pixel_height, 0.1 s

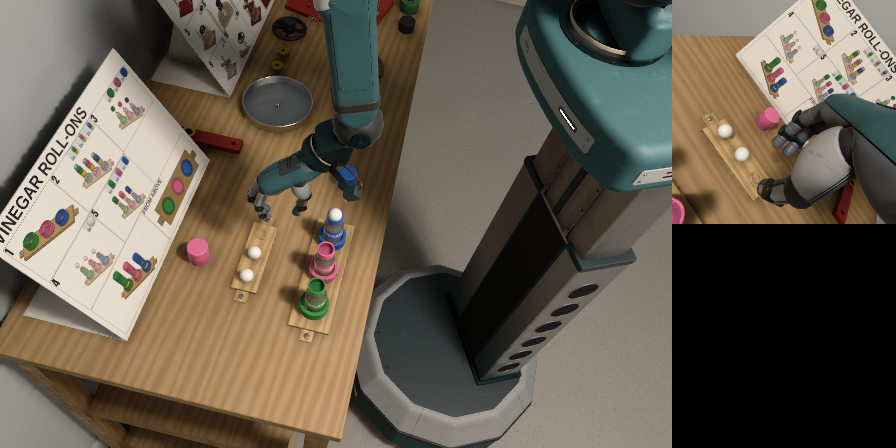R -28 844 571, 0 100 0, -100 0 -7, 37, tips 15 21 124, 24 73 126, 7 73 125. Base. Camera 987, 7 84 54, 100 -8 0

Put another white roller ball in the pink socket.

R262223113500498500500t500500500m500500500 B500500500
